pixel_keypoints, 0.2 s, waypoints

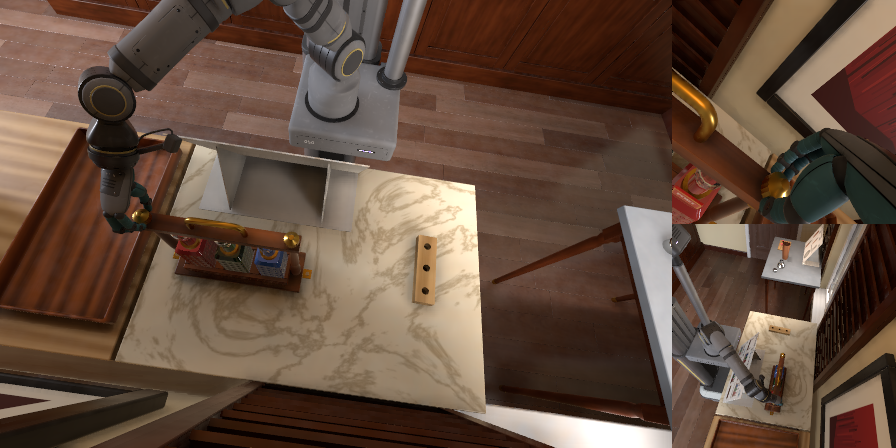R -353 -13 573, -8 38 92, -28 88 -39, 23, tips 12 20 104, 20 55 105, 5 56 105. Base. Camera 802, 8 -39 -92

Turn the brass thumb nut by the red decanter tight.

R267439501311479495302497506t502515496i499495499m500495499
